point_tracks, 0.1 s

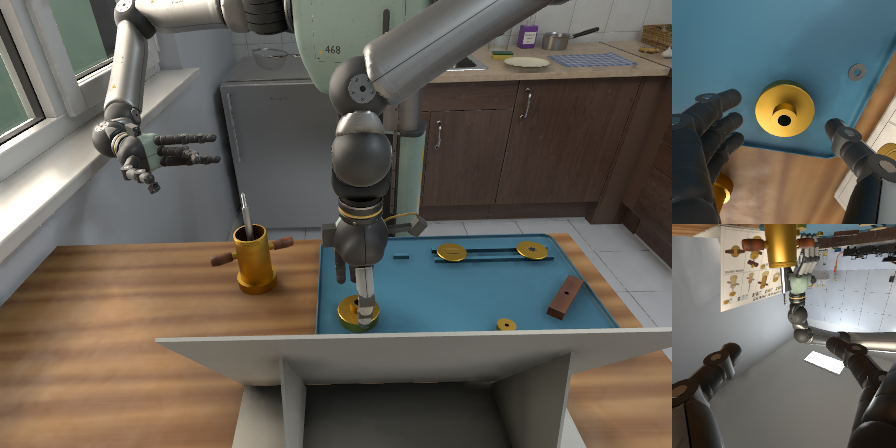R -305 -104 786, 76 33 -55, 64 -43 63, 80, tips 0 -50 145, 23 102 129, 0 48 147, -23 102 129. L 36 108 656, 2 83 56, 11 56 -82, 78, tips 0 49 145, 23 -47 147, 0 -47 147, -23 -47 147. Base. Camera 505, -3 -84 -55
0: (138.1, 151.4, 0.852)
1: (146.0, 176.7, 0.754)
2: (193.9, 157.8, 0.817)
3: (0.000, -0.050, 0.145)
4: (0.023, 0.102, 0.129)
5: (0.000, 0.048, 0.147)
6: (-0.023, 0.102, 0.129)
10: (359.2, 229.5, 0.589)
11: (363.5, 316.2, 0.616)
12: (353.9, 272.4, 0.696)
13: (0.000, 0.049, 0.145)
14: (0.023, -0.047, 0.147)
15: (0.000, -0.047, 0.147)
16: (-0.023, -0.047, 0.147)
base: (0.000, 0.000, 0.000)

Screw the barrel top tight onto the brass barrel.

0: (137.9, 151.5, 0.852)
1: (145.8, 176.9, 0.754)
2: (193.7, 158.0, 0.817)
10: (358.6, 240.4, 0.599)
11: (362.8, 325.3, 0.625)
12: (353.3, 280.9, 0.707)
